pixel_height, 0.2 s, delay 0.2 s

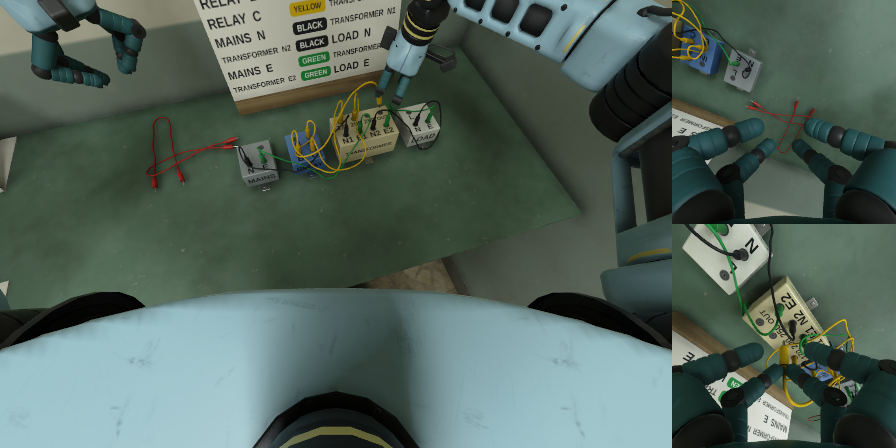R 116 414 488, -18 98 10, -34 3 -94, 33, tips 19 -24 109, 19 24 109, -19 9 129, -19 -9 129. L -330 267 348, 0 100 0, -74 0 -67, 32, tips 19 24 109, 19 -24 109, -19 -17 131, -19 17 131. Base. Head 0 68. Camera 593, 0 93 38, 100 0 0

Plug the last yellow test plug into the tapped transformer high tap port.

R377097138508506516500i500500500m500490495r500510495 L115075325500500500499t500500500i500500500m500501500r500499500 B500500500 E500500
